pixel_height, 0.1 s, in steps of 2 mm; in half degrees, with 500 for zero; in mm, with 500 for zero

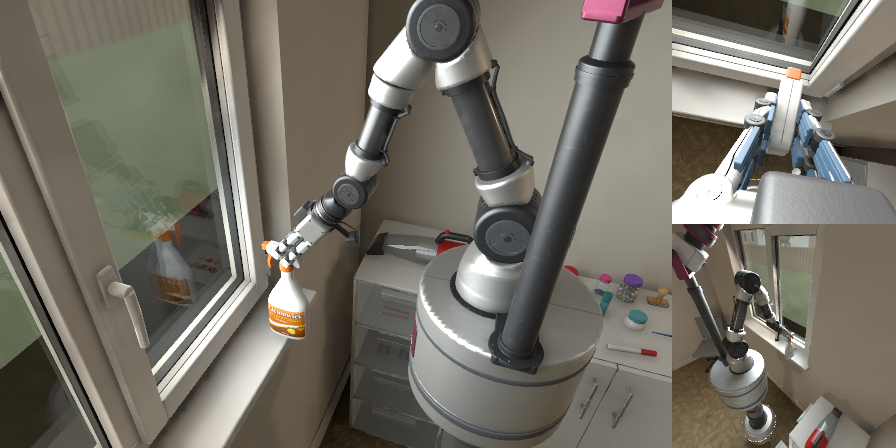R -109 633 836, -58 79 22, 36 0 93, 24. Camera 1905, 0 55 83, 100 0 0

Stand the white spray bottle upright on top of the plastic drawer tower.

R302239635500505499492
